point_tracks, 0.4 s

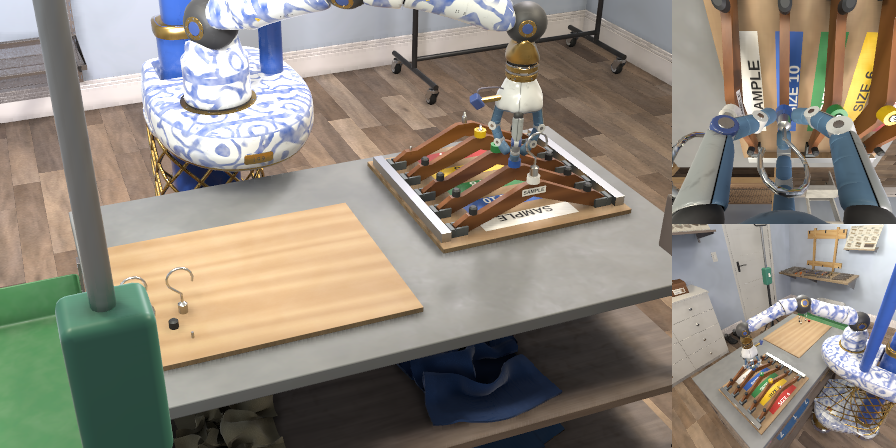R 342 -142 1798, 2 86 51, 17 -51 85, 21, tips 0 -19 146, 16 9 147, -16 9 146. Base. Camera 921, -2 -86 -51
0: (519.0, 90.3, 1.736)
1: (513.7, 153.6, 1.780)
2: (513.9, 144.2, 1.815)
3: (0.000, -0.019, 0.146)
4: (0.016, 0.009, 0.147)
5: (-0.016, 0.009, 0.146)
base: (0.000, 0.000, 0.000)

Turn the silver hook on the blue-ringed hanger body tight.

0: (519.3, 90.2, 1.735)
1: (522.4, 152.2, 1.784)
2: (505.8, 145.2, 1.810)
